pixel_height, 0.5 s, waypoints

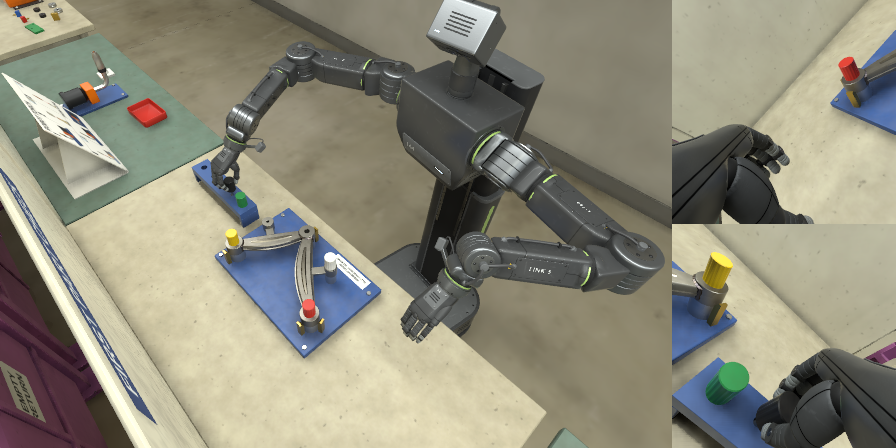R -322 885 886, 0 100 0, -74 0 -67, 23, tips 13 20 104, 18 55 106, 3 56 105, -10 48 103, -23 50 92. L 170 811 407, 0 100 0, 83 0 56, 52, tips 13 -7 105, 18 -71 106, 3 -72 106, -10 -72 102, -23 -74 92. Base. Camera 991, -1 77 64, 100 1 0

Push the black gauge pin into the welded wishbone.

R223162192500500500485t502522493i500486496m501492497r500501500l500500500 L418319180500500500501t500499500i500499500m500500500r500501500l500500500 B500500500
